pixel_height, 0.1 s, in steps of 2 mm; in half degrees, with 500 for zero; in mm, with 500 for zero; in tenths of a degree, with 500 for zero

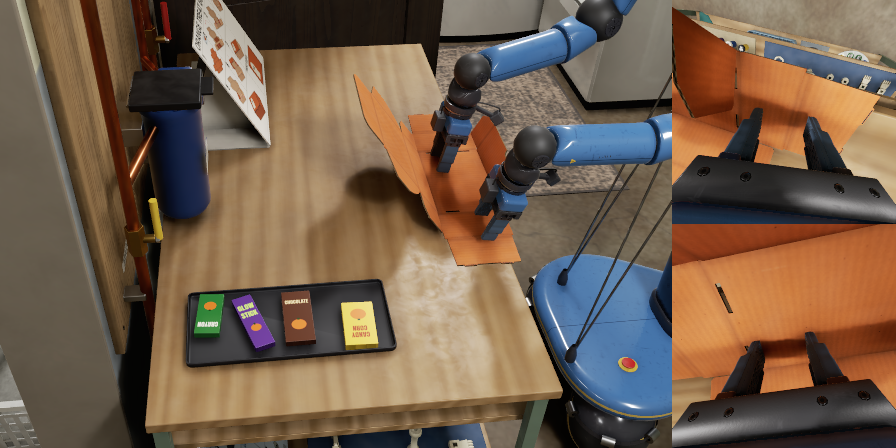R 248 1024 1438, -20 98 -2, 12 0 -99, 51. L 313 1007 1198, -23 95 19, 10 22 -97, 52. Base. Camera 1822, 1 65 76, 100 -1 0

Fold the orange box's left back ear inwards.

R440162393500500499501 L471234406518501498500 B500500500
